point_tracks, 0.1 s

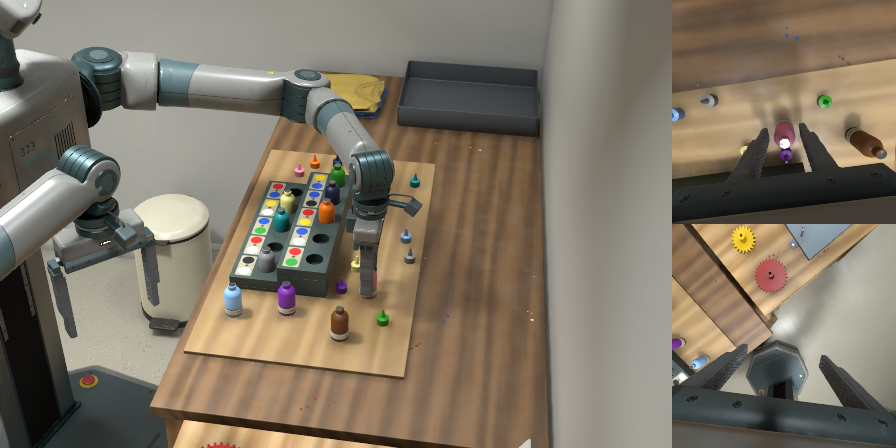R -356 140 1473, 0 82 57, -83 32 -46, 128. L 66 112 1864, 0 82 58, -16 57 -81, 54. Base. Camera 1211, 0 -82 -57
0: (101.1, 250.4, 1.404)
1: (154.4, 294.3, 1.508)
2: (67.1, 328.1, 1.439)
10: (368.9, 230.2, 1.795)
11: (365.0, 290.1, 1.834)
12: (369.9, 267.5, 1.894)
base: (0.000, 0.000, 0.000)

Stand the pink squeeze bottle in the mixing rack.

0: (101.1, 250.3, 1.405)
1: (154.4, 294.2, 1.508)
2: (67.1, 328.0, 1.439)
10: (369.0, 230.2, 1.795)
11: (365.8, 286.4, 1.844)
12: (369.2, 270.9, 1.885)
